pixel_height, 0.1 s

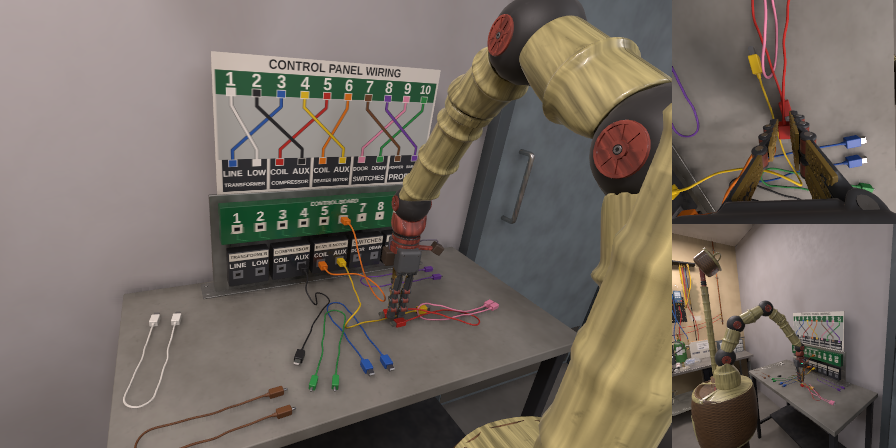R 192 558 795, 1 100 1, 17 1 -99, 18. Base. Camera 612, 3 40 92, 100 -8 0

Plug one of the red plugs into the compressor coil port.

R398282112499508502482 B500500500
